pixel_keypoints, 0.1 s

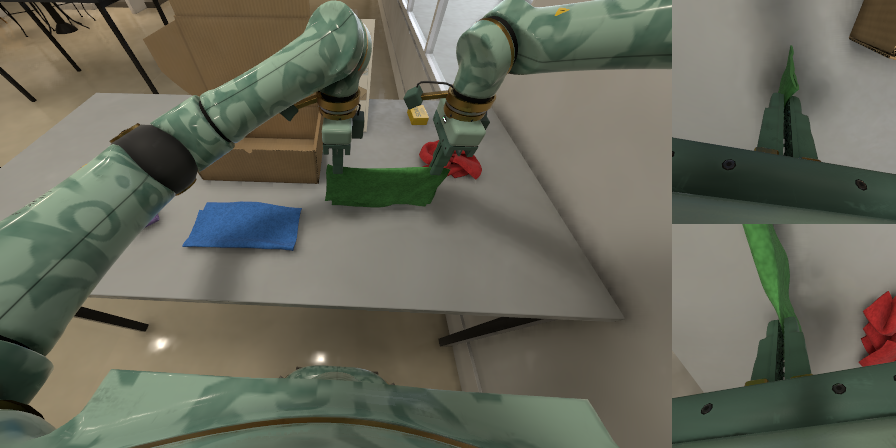R 210 -119 470, 0 55 83, 5 -83 55, 4. L 4 -123 477, 0 56 83, 5 -83 56, 4. Base. Head 3 56. Camera 473, 0 -56 -83

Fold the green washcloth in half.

R625332500599421496597406504 L501331500501409497501417504 B500500500
